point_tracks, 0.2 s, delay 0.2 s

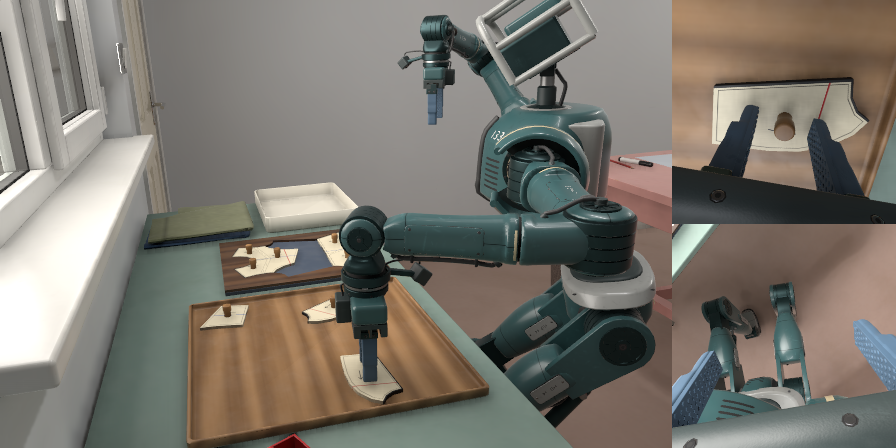R 250 -271 1454, 4 95 31, 29 -31 91, 110. L 48 208 864, 4 95 31, 5 31 -95, 42. Base. Camera 495, -5 -95 -31
0: (435.0, 65.9, 1.417)
1: (431.1, 119.0, 1.395)
2: (437.9, 111.8, 1.513)
10: (365.2, 289.0, 0.826)
11: (369.3, 374.0, 0.834)
12: (365.2, 351.5, 0.893)
base: (0.000, 0.000, 0.000)

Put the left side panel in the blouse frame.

10: (365.5, 289.0, 0.827)
11: (367.8, 366.7, 0.853)
12: (366.3, 358.7, 0.875)
